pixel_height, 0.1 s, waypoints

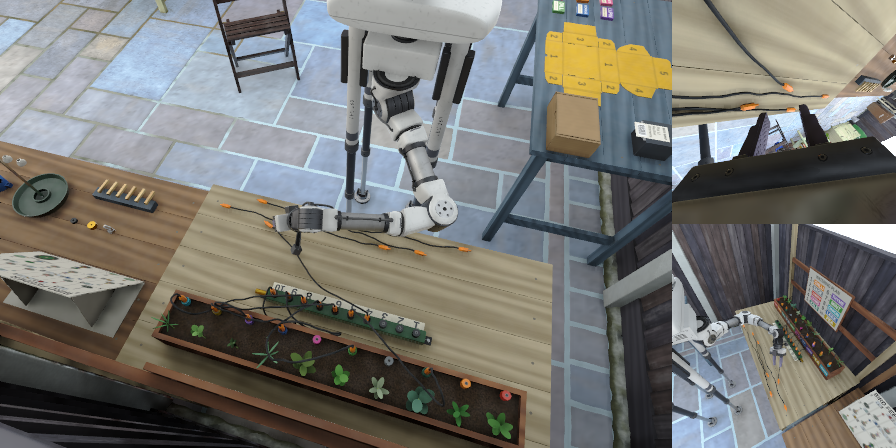R -189 1044 620, -46 78 43, -88 -32 -35, 42. Base. Camera 1151, -2 86 51, 100 2 0

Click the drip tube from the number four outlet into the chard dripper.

R271216099517480493500 B501500500
